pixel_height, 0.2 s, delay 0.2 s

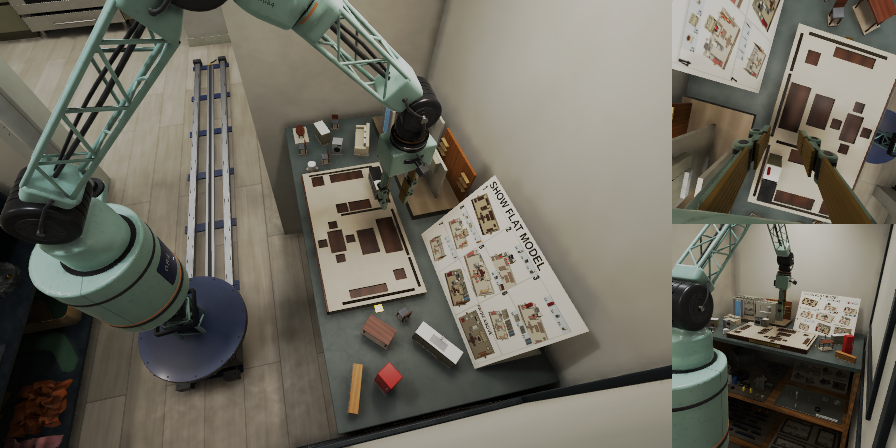R 165 801 599, -1 100 1, -94 -1 -35, 54. Base. Camera 949, -1 84 54, 100 1 0

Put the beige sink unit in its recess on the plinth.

R404228143499483499500 B500500500
